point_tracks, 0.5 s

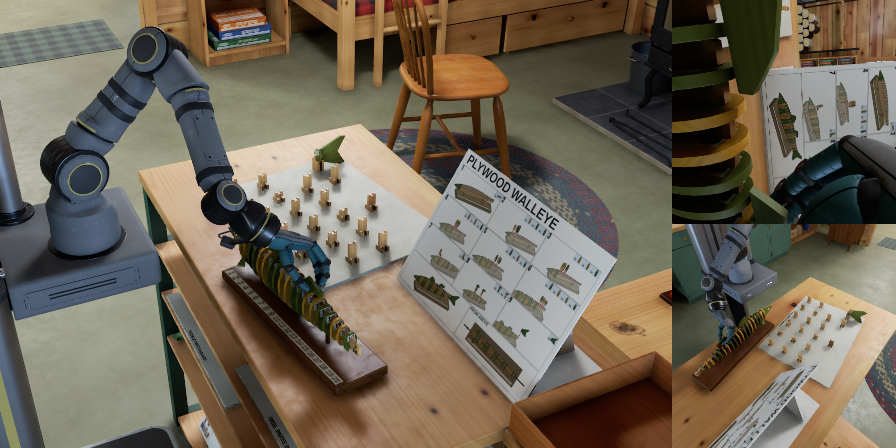R -43 106 1586, 37 93 -1, 82 -32 48, 16, tips 12 25 105, 17 54 106, 3 54 106. Base. Camera 1059, 0 -85 -53
0: (286.2, 219.9, 1.587)
1: (302.5, 285.8, 1.578)
2: (319.2, 278.6, 1.595)
3: (0.012, 0.025, 0.105)
4: (0.017, 0.054, 0.106)
5: (0.003, 0.054, 0.106)
base: (0.000, 0.000, 0.000)

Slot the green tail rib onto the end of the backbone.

0: (283.2, 178.8, 1.620)
1: (300.6, 243.6, 1.610)
2: (322.0, 232.3, 1.643)
3: (0.012, 0.016, 0.105)
4: (0.017, 0.063, 0.105)
5: (0.003, 0.063, 0.105)
